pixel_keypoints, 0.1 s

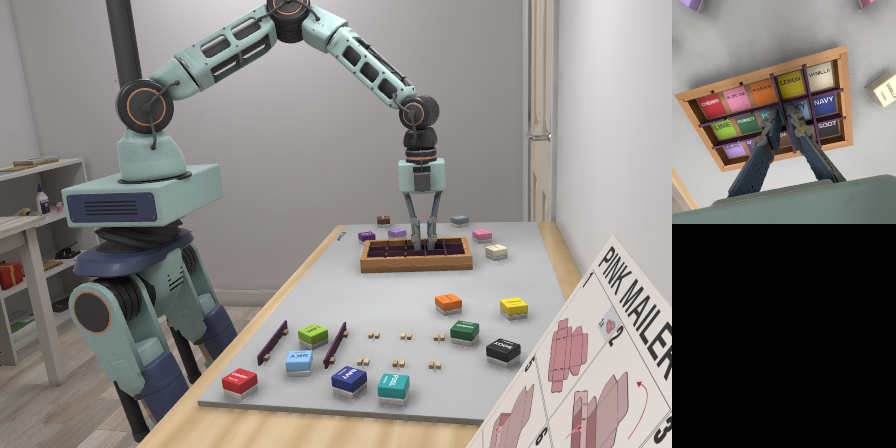R 189 46 1230, 7 97 24, 99 -4 -14, 13. Base. Camera 401, -8 -97 -24

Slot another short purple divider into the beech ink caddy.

R585440498574523499599522496 B500500500
